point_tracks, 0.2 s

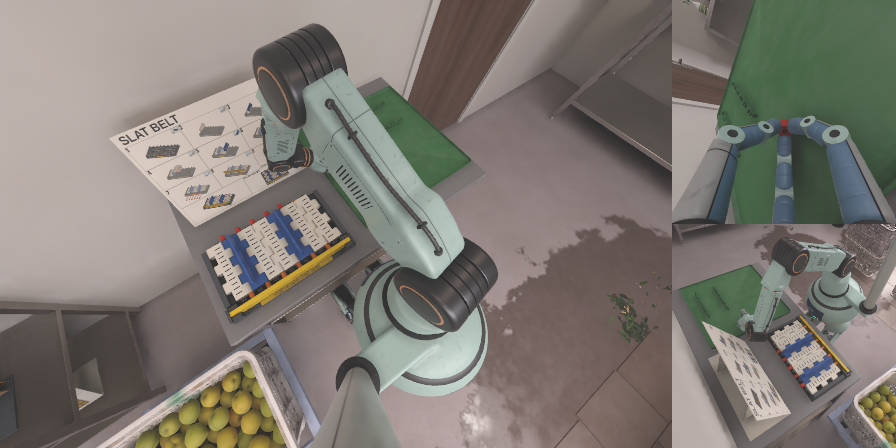R 28 -233 800, 77 -15 62, -46 54 70, 10, tips 0 -12 146, 12 7 146, -11 7 146. Base. Head -34 68. Camera 1481, 0 -38 -92
0: (315.2, 156.7, 0.726)
1: (344.9, 154.6, 0.790)
2: (340.8, 160.8, 0.811)
3: (0.000, -0.012, 0.146)
4: (0.012, 0.007, 0.146)
5: (-0.011, 0.007, 0.146)
base: (0.000, 0.000, 0.000)
head: (-0.588, 1.181)

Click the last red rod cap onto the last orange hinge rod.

0: (315.3, 157.8, 0.730)
1: (344.1, 156.5, 0.798)
2: (341.4, 160.6, 0.812)
3: (0.000, -0.002, 0.141)
4: (-0.001, -0.001, 0.138)
5: (0.001, -0.001, 0.139)
head: (-0.586, 1.180)
